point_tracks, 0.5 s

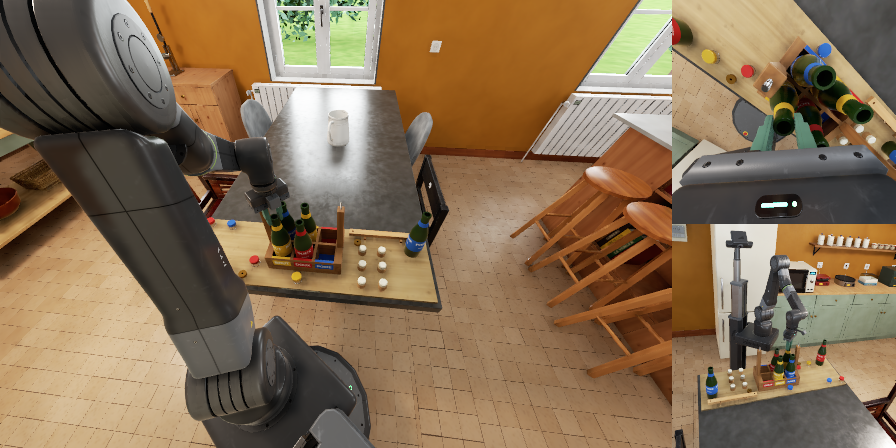R -194 -18 707, 0 67 74, 78 -47 42, 28. Base. Head -49 48. Camera 763, 0 -67 -74
0: (264.9, 187.5, 0.618)
1: (266.7, 221.0, 0.697)
2: (280.3, 214.0, 0.717)
base: (0.000, 0.000, 0.000)
head: (-0.853, 0.838)

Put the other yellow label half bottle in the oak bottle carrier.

0: (266.3, 192.3, 0.630)
1: (269.8, 223.7, 0.711)
2: (279.5, 218.6, 0.726)
head: (-0.850, 0.837)
